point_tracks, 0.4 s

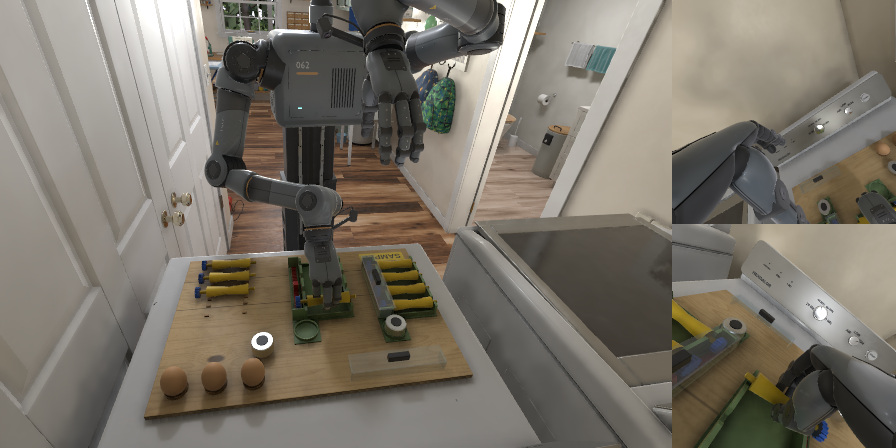R -15 168 772, -3 83 56, 18 56 -81, 14, tips 17 31 123, 25 61 125, 6 62 124, -13 42 56. L 69 -133 547, -5 83 55, -27 -54 79, 96, tips 17 13 122, 29 -106 123, 6 -107 125, -18 -107 121. Base. Camera 1546, 5 -83 -55
0: (329.5, 255.7, 0.704)
1: (327.2, 290.8, 0.785)
2: (329.6, 301.5, 0.758)
3: (0.017, 0.031, 0.123)
4: (0.025, 0.061, 0.125)
5: (0.006, 0.062, 0.124)
6: (-0.013, 0.042, 0.056)
10: (387.6, 60.1, 0.481)
11: (365.2, 129.8, 0.593)
12: (392.1, 154.9, 0.501)
13: (0.017, 0.013, 0.122)
14: (0.029, -0.106, 0.123)
15: (0.006, -0.107, 0.125)
16: (-0.018, -0.107, 0.121)
base: (0.000, 0.000, 0.000)

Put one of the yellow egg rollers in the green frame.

0: (329.5, 261.7, 0.714)
1: (327.7, 297.8, 0.790)
2: (329.2, 304.3, 0.774)
3: (0.019, 0.046, 0.119)
4: (0.024, 0.052, 0.122)
5: (0.006, 0.056, 0.122)
6: (-0.013, 0.042, 0.057)
10: (387.3, 60.1, 0.481)
11: (365.0, 129.8, 0.593)
12: (391.9, 154.8, 0.501)
